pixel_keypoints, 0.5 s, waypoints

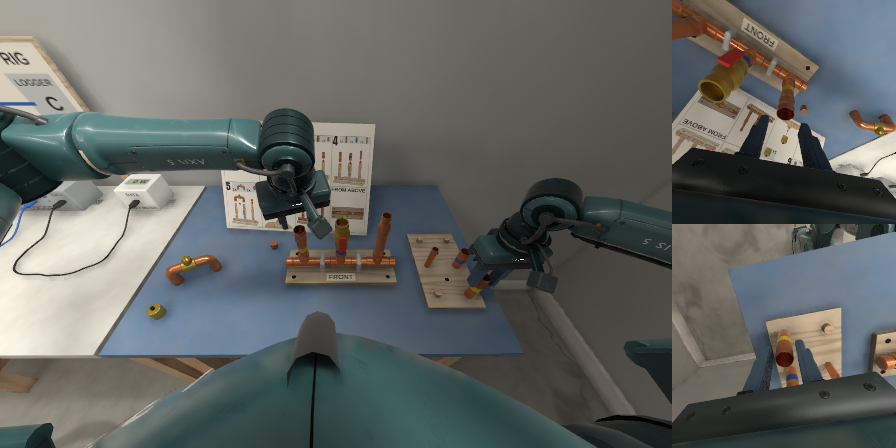R 310 118 474, -1 70 71, -100 3 -4, 32. L -78 -8 455, -10 41 91, -95 24 -22, 42. Base. Head -4 46. Camera 500, 0 -69 -72

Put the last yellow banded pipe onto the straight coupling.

R677529500649582499640582502 L457442501446498499475487500 B500500500 E500500
